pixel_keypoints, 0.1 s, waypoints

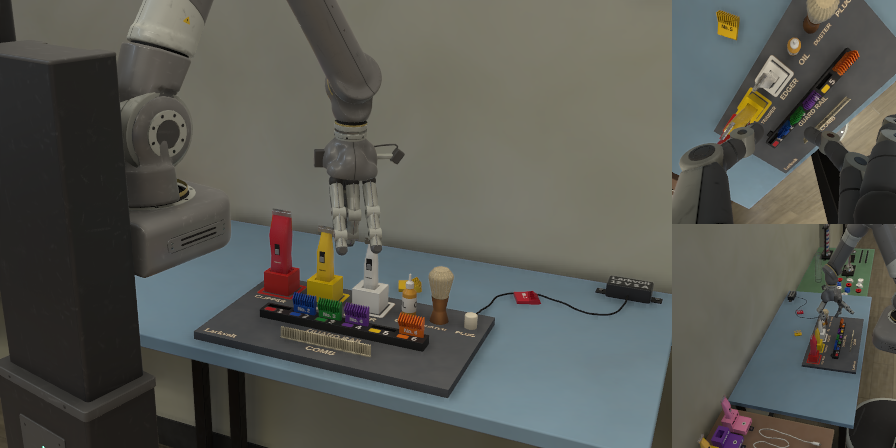R 20 6 1566, -4 93 37, 16 37 -92, 54, tips 0 -40 176, 30 124 158, 0 38 178, -30 122 160. Base. Camera 732, 0 -94 -33

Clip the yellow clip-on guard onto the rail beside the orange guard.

R526408514509487512532509516t500500500i500500500m500500500r500504496 B500500500
